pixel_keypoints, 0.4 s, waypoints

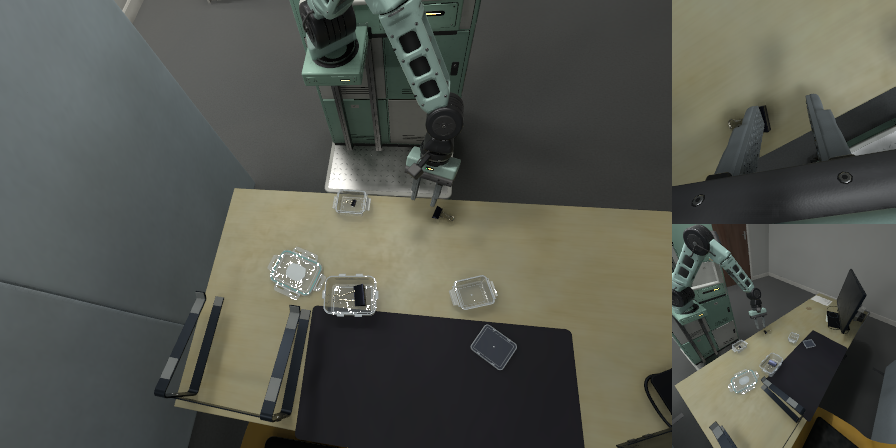R 218 -65 895, -1 68 73, -89 -34 31, 39. Camera 908, -17 -38 -91

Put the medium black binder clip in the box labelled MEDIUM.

R614407504614471505591459505
